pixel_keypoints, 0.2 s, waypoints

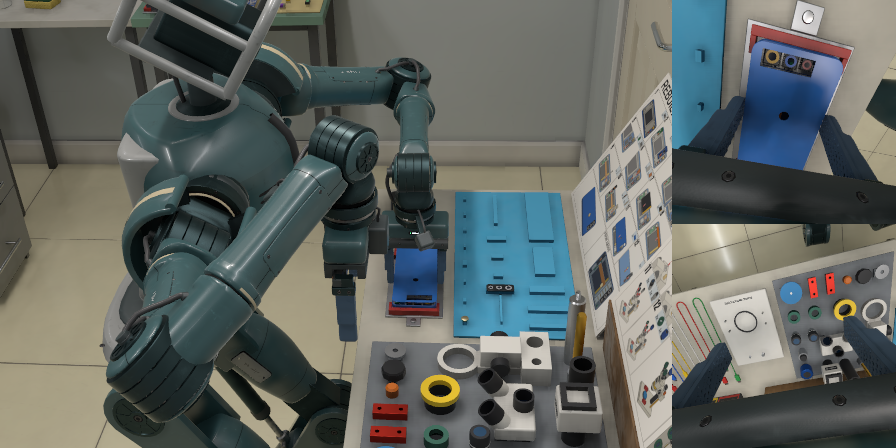R 20 89 1155, 6 82 57, 10 -58 81, 110. L 137 88 1652, 6 82 57, -99 -1 12, 74. Base. Camera 1061, -6 -82 -57

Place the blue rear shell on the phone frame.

R511487500 L577491500552576500603577501 B500500500
